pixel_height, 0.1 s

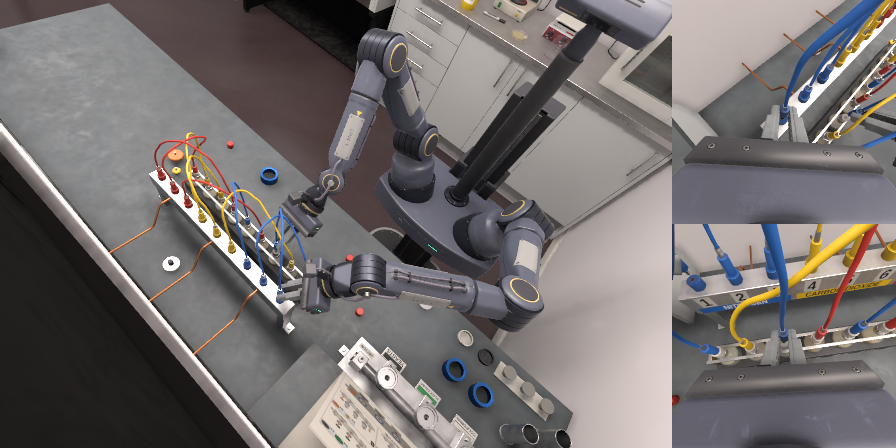R -2 824 441, -53 70 -49, -68 0 73, 11. L 20 765 281, -71 70 4, 5 -2 100, 12. Base. Camera 956, 16 84 53, 98 -18 0

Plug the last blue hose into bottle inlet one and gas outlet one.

R278242131500500500489 L283291191500500500488 B500500500
